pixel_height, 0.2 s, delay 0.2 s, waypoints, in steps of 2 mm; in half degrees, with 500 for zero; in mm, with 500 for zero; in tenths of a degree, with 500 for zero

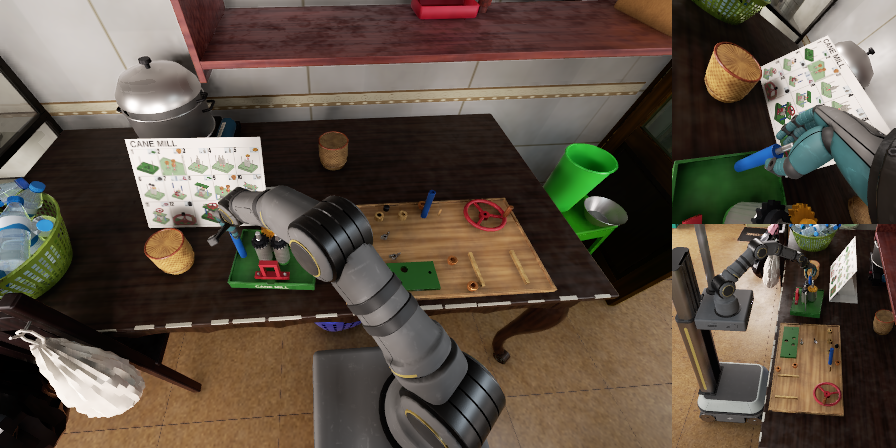R -286 646 477, -1 100 2, -68 -2 73, 30, tips 12 18 104, 18 60 106, 3 60 105. Base. Camera 1543, 0 79 61, 100 0 0

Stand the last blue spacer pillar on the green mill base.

R240215476499501499502t500500500i500502500m500501500 B501500500
